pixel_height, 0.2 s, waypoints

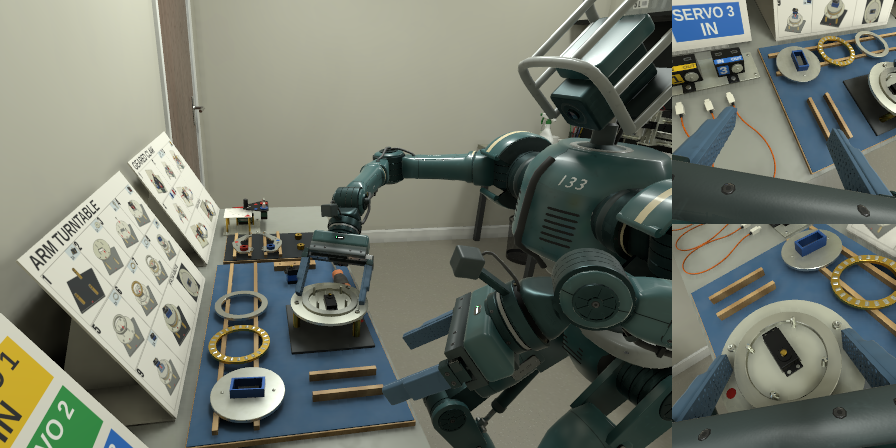R 2 414 710, -17 63 -76, -97 0 22, 110. L 91 325 405, -72 64 26, 35 1 94, 91. Base. Camera 495, 1 36 93, 100 -3 0

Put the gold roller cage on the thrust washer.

R329286092500500500500 L391359163500500500519 B500500500
